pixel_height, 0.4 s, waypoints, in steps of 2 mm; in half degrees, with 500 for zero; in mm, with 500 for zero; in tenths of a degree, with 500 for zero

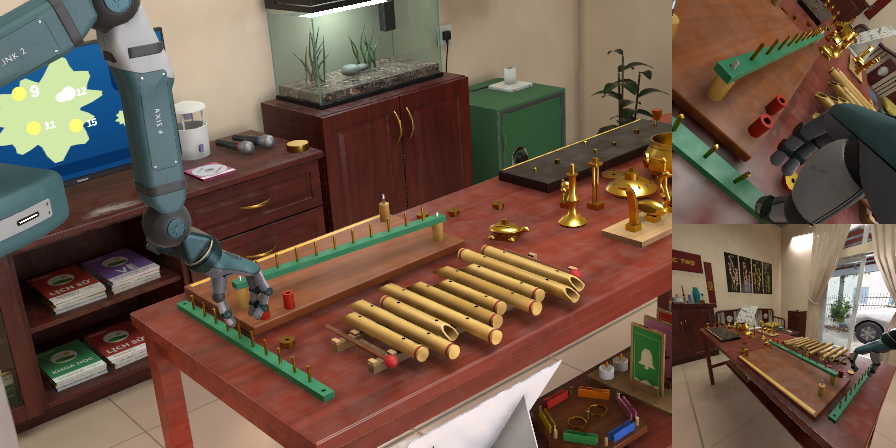R -230 706 1452, 2 100 -2, 80 0 60, 32, tips 15 23 124, 24 70 126, 6 70 125. Base. Camera 1551, -4 36 93, 100 10 0

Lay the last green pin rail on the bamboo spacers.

R246340397500500500499t500500500i500500500m500500500 B500500500
